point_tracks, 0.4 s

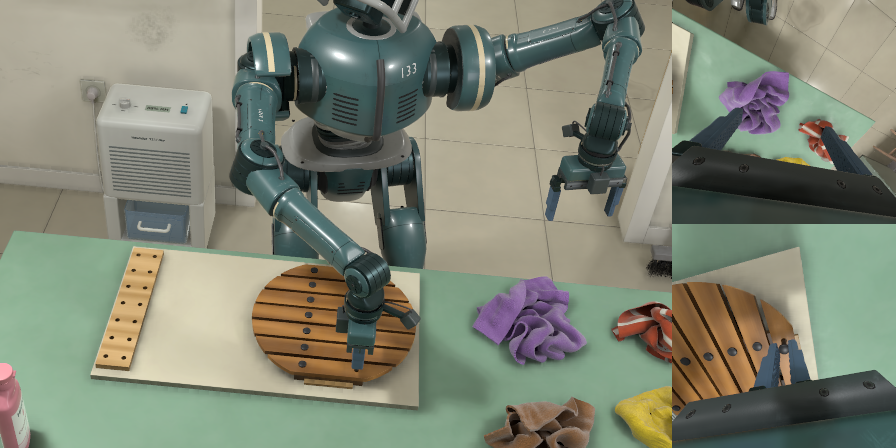R 40 242 1801, -6 75 66, -7 65 -75, 14. L 466 -25 1903, -6 75 66, 98 -7 18, 110. Base. Camera 2218, 6 -75 -66
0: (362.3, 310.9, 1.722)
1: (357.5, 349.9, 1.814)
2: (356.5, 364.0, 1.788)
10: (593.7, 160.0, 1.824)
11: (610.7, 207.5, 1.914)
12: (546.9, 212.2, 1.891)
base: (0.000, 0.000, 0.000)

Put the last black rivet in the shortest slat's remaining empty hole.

0: (361.9, 317.6, 1.733)
1: (357.0, 357.4, 1.822)
2: (356.3, 368.6, 1.802)
